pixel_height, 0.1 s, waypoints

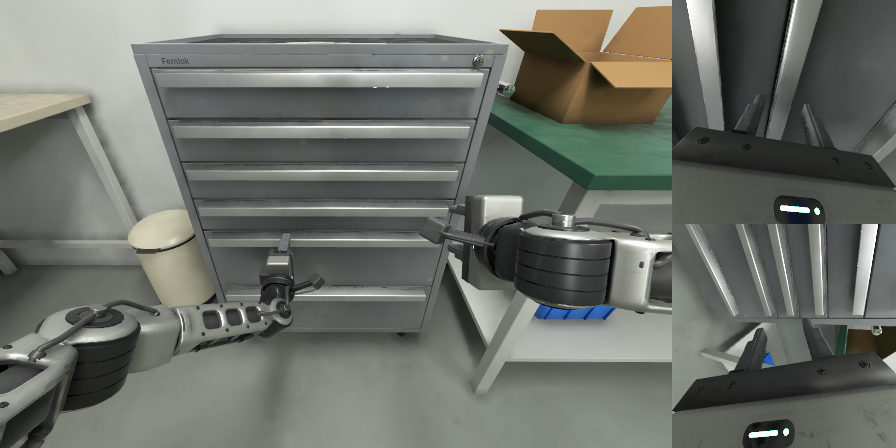R 190 268 369, 0 46 89, 0 -89 46, 51. L -121 463 562, 0 0 100, -1 100 0, 51. Base. Head 0 35. Camera 638, 0 57 82, 100 0 0

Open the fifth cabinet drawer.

R457228370498500500500 L288241174500500500500 B500500500 E502503
